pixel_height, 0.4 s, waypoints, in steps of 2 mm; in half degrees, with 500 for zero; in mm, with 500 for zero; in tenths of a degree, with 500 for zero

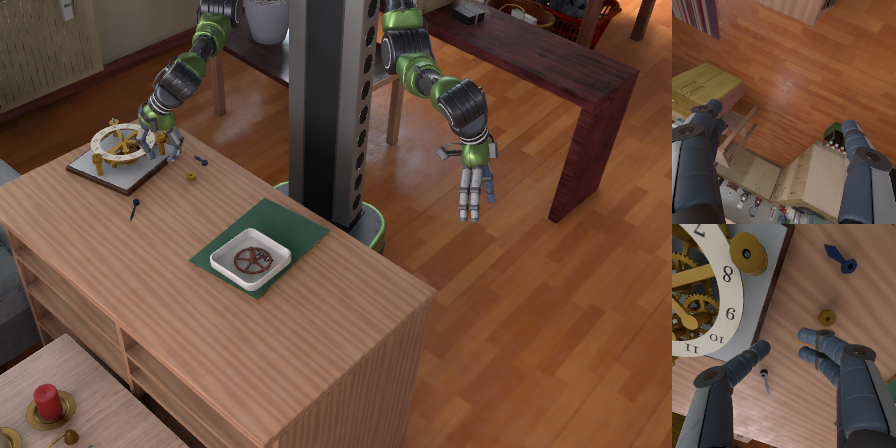R -398 1190 1571, -1 100 0, 100 1 -2, 30, tips 0 -24 146, 12 23 146, -12 23 146. L 349 1016 1205, 15 88 -45, 49 33 81, 126, tips 0 75 145, 12 -74 147, -12 -74 147. Base. Camera 2073, 3 67 74, 100 -4 0

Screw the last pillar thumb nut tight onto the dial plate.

R189164424500490500501t500500500i500500500m500500500 L480205528500500500500 B500500500
